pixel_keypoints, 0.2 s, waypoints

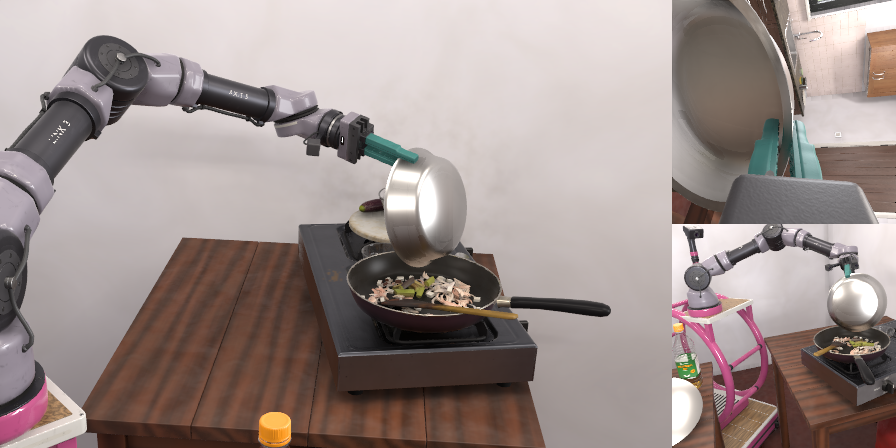R 129 -109 1544, 84 39 -38, 7 -77 -64, 8. Camera 847, 3 -93 -36

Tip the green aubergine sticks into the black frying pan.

R514352477568409483571396485
